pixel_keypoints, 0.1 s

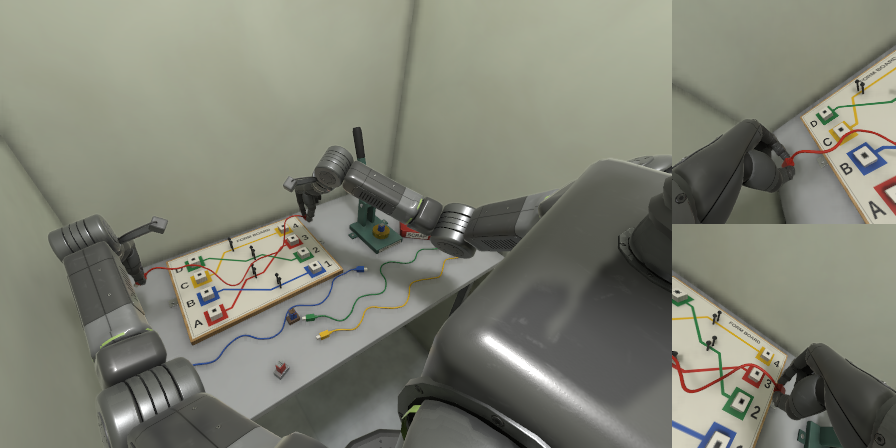R -83 -25 872, -5 79 61, -55 -54 64, 2, tips 15 33 124, 16 58 126, 7 44 66, -10 41 60, -21 41 54. L -435 116 693, 2 77 64, 54 53 -65, 1, tips 15 -36 125, 16 -59 125, 7 -45 63, -11 -43 56, -22 -42 51. Base. Camera 674, 1 -78 -63

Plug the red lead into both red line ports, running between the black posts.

R469437513471494515469490508t501506498i501494498m500500500r500500500l500500500 L283526518308587519307581512t502488496i502512496m500500500r500501500l500500500 B500500500
